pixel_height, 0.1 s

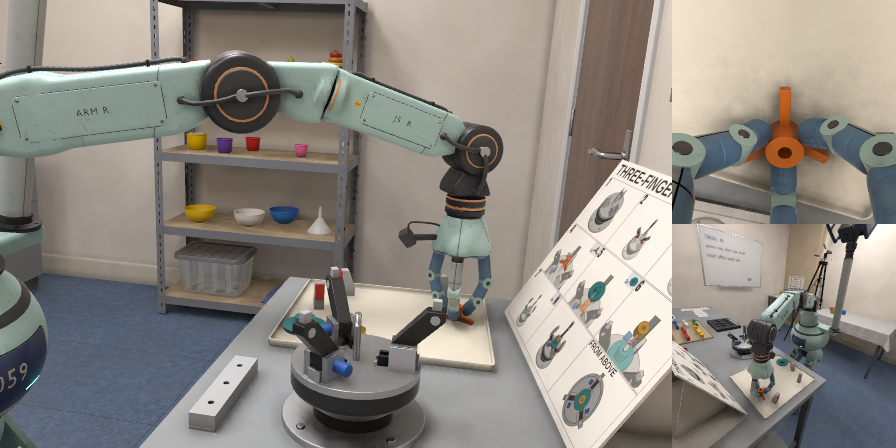R 204 347 908, 0 100 0, 30 0 95, 21, tips 0 -18 147, 16 9 147, -16 9 147. Base. Camera 372, 1 24 97, 100 -4 0

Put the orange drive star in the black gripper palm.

R454306024500500500483t500517491i479488487m522488486
